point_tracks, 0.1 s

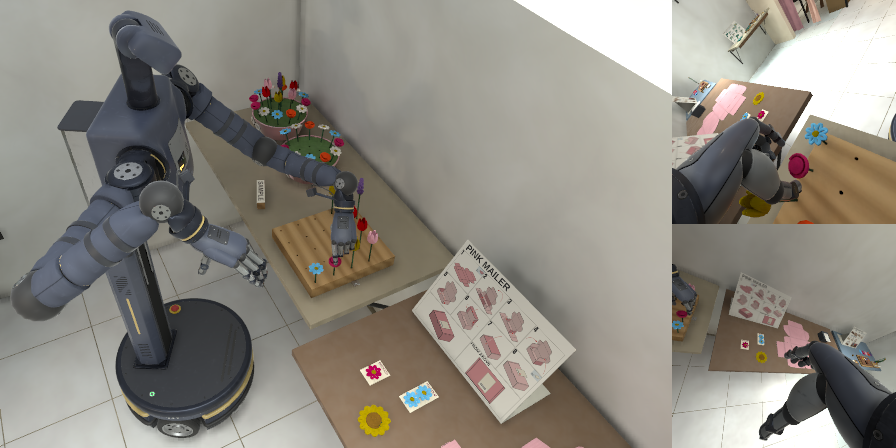R -209 95 1059, -7 71 70, 100 5 4, 96, tips 15 -12 123, 21 106 124, 4 106 125, -13 107 122, -28 104 102. L 0 89 1638, -7 71 70, 1 -71 71, 38, tips 15 -11 124, 15 -83 126, 6 -44 74, -10 -40 66, -21 -39 59. Base. Camera 1321, 7 -71 -70
0: (226.3, 228.4, 0.975)
1: (201.8, 268.9, 1.056)
2: (259.8, 271.7, 1.062)
3: (0.015, -0.012, 0.123)
4: (0.021, 0.106, 0.124)
5: (0.004, 0.106, 0.125)
6: (-0.013, 0.107, 0.122)
7: (-0.028, 0.104, 0.102)
10: (337.7, 224.4, 1.553)
11: (334.9, 244.8, 1.658)
12: (334.8, 258.6, 1.617)
13: (0.015, -0.011, 0.124)
14: (0.015, -0.083, 0.126)
15: (0.006, -0.044, 0.074)
16: (-0.010, -0.040, 0.066)
17: (-0.021, -0.039, 0.059)
base: (0.000, 0.000, 0.000)

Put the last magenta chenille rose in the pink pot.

0: (226.2, 227.7, 0.975)
1: (201.7, 268.3, 1.057)
2: (259.8, 271.0, 1.062)
10: (337.4, 228.0, 1.564)
11: (334.8, 248.1, 1.669)
12: (334.8, 262.0, 1.627)
15: (0.006, -0.044, 0.073)
